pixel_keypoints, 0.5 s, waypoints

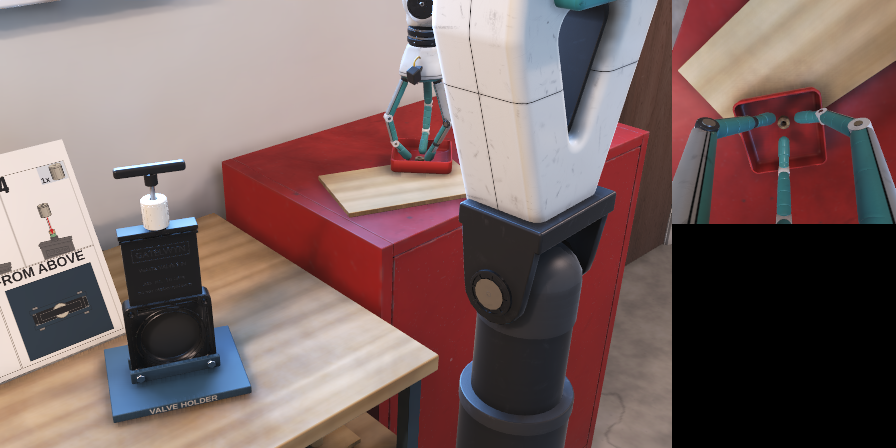R 154 -130 1451, 1 89 46, -68 -33 65, 30, tips 0 -19 199, 19 11 199, -20 11 199. Camera 691, -1 -89 -46

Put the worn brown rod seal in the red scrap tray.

R590240465596343467578334466t500497501i499499501m501499501
